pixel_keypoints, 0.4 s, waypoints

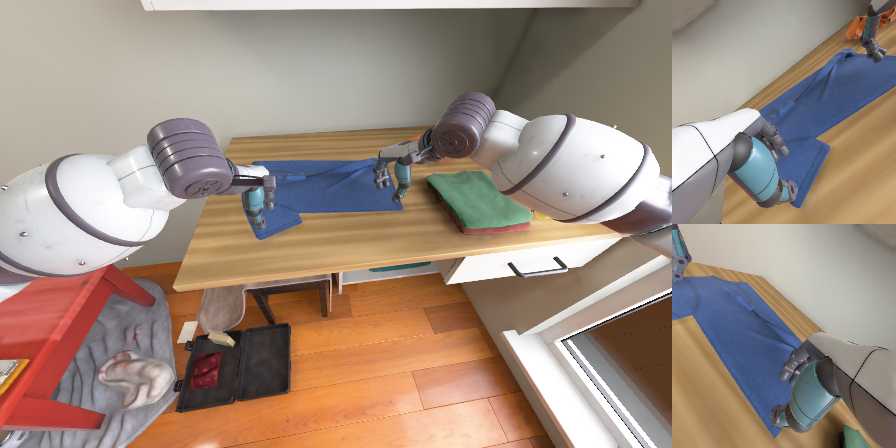R 147 -96 622, -2 66 75, -45 -67 58, 44, tips 21 26 153, 30 90 155, 6 91 154. L -178 -27 552, -1 66 75, 0 75 -66, 44, tips 21 -26 154, 30 -91 155, 6 -91 155. Base. Head 0 46. Camera 1229, 0 -69 -72

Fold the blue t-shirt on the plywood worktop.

R560397518558462520544446508t500500500i500499500m500501500 L415432517425504518431479509t500500500i500500500m500500500 B500500500 E500500
